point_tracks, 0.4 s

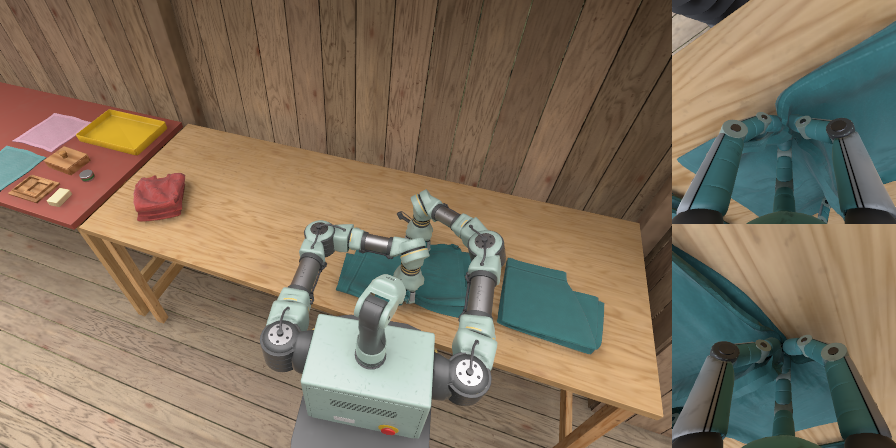R 293 93 1545, 3 67 74, 97 -19 13, 4, tips 0 -13 143, 8 3 141, -7 3 141. L 231 238 1398, 3 68 73, -96 -20 22, 5, tips 0 12 143, 7 -4 142, -10 -5 143. Base. Camera 1226, -3 -67 -74
0: (419.0, 226.7, 1.456)
1: (412.1, 249.1, 1.543)
2: (418.3, 247.9, 1.546)
3: (0.000, -0.013, 0.143)
4: (0.008, 0.003, 0.141)
5: (-0.007, 0.003, 0.141)
10: (408.3, 273.6, 1.310)
11: (400.9, 294.2, 1.401)
12: (408.4, 295.9, 1.395)
13: (0.000, 0.012, 0.143)
14: (0.007, -0.004, 0.142)
15: (-0.010, -0.005, 0.143)
base: (0.000, 0.000, 0.000)

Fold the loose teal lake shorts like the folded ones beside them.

0: (419.2, 224.6, 1.446)
1: (411.2, 247.6, 1.533)
2: (419.7, 245.9, 1.537)
3: (0.000, 0.005, 0.131)
4: (-0.016, -0.009, 0.122)
5: (0.017, -0.010, 0.123)
10: (408.9, 270.4, 1.300)
11: (400.1, 291.0, 1.392)
12: (410.4, 293.4, 1.385)
13: (0.000, -0.007, 0.131)
14: (-0.016, 0.009, 0.123)
15: (0.016, 0.009, 0.122)
